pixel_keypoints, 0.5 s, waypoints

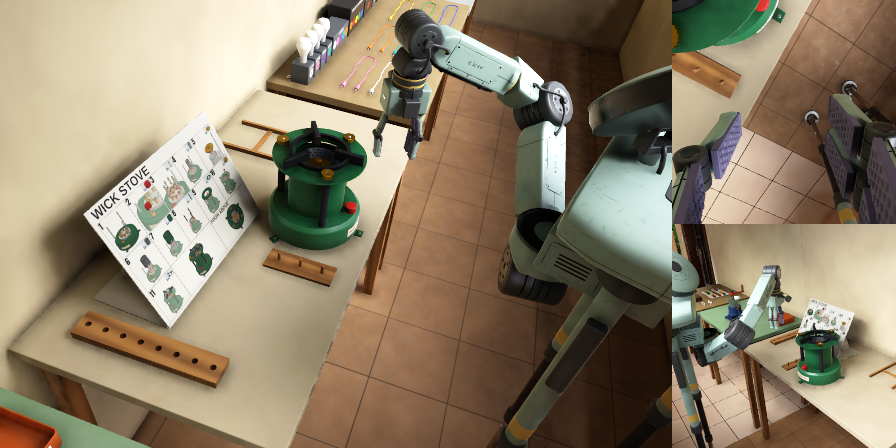R 121 -160 1124, -10 73 68, 98 -6 21, 60. Base. Camera 959, 10 -73 -67

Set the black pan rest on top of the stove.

R569310497540388497577386496 B500500500
